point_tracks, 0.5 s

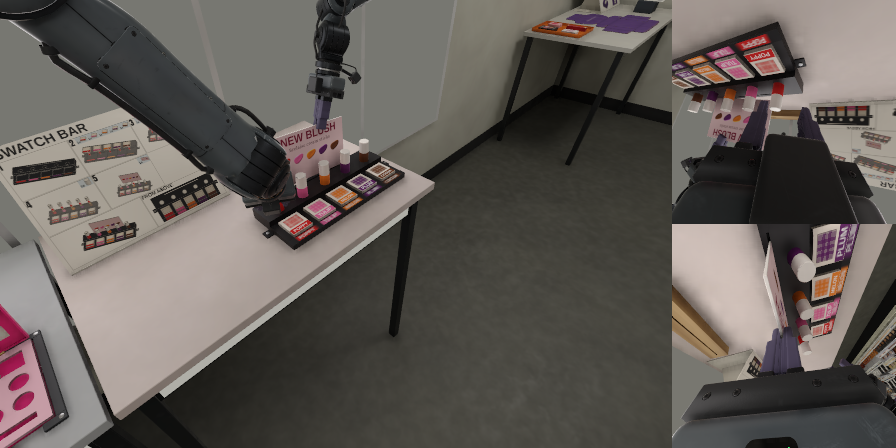R -43 -268 932, -17 92 36, 68 38 -63, 2. L -138 -49 743, -12 17 98, -97 18 -15, 44. Base. Camera 598, -4 -74 -67
0: (326.2, 75.7, 0.888)
1: (316.3, 122.6, 0.939)
2: (321.6, 124.2, 0.925)
10: (266.2, 184.8, 0.625)
11: (255.7, 202.7, 0.738)
12: (285.4, 197.5, 0.747)
base: (0.000, 0.000, 0.000)

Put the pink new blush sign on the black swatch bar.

0: (328.9, 77.1, 0.888)
1: (318.2, 123.7, 0.940)
2: (323.1, 125.4, 0.927)
10: (266.2, 184.8, 0.625)
11: (255.7, 202.6, 0.738)
12: (285.5, 197.5, 0.747)
